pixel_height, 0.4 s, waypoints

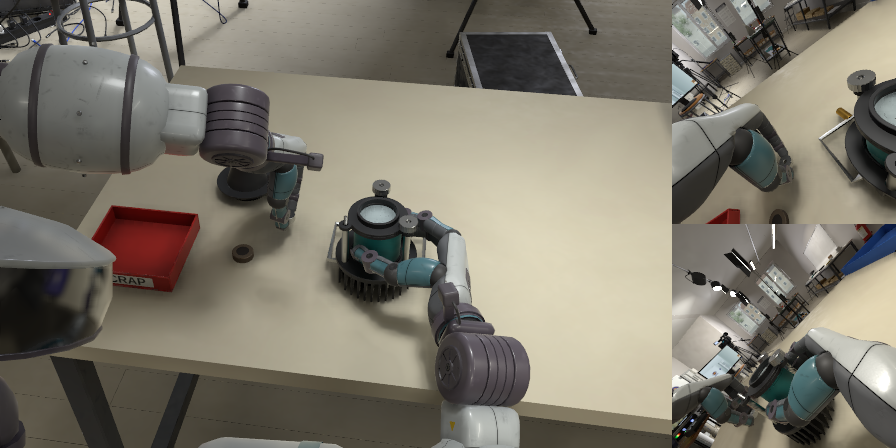R 65 675 727, -77 17 62, 62 -3 78, 58, tips 27 18 153, 32 97 155, 7 96 155. L -75 700 822, 0 100 -1, -21 -1 -98, 6, tips 21 -39 153, 23 -77 155, 9 -54 81. Base. Camera 746, 0 66 75, 100 0 0

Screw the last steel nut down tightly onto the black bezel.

R381245060497500500485t498541490i498472494m499483496 L298180125500469501494t501492498i501509498m500498497 B500500500
